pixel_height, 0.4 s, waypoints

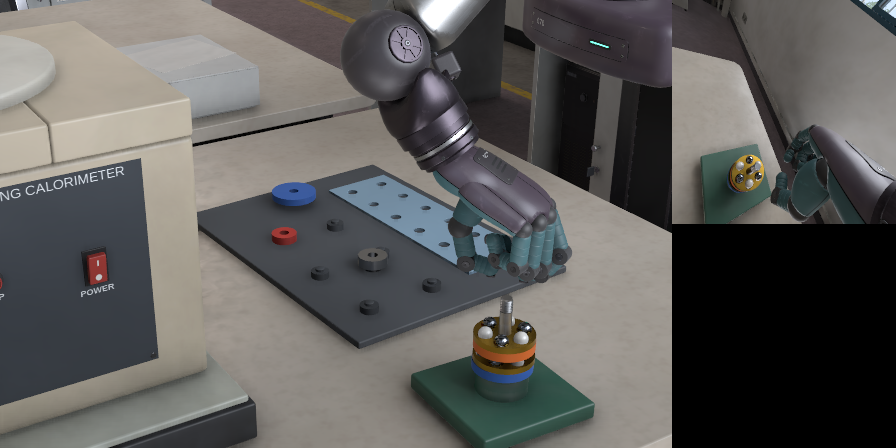R 151 480 885, 0 100 0, 94 0 -33, 7, tips 18 31 107, 18 63 108, 7 43 74, -10 40 66, -22 39 60. Base. Camera 631, 0 43 90, 100 1 0

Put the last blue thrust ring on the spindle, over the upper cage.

R505282152500499500507t500493508i499509510m499501510r500500500l501500499 B499499500
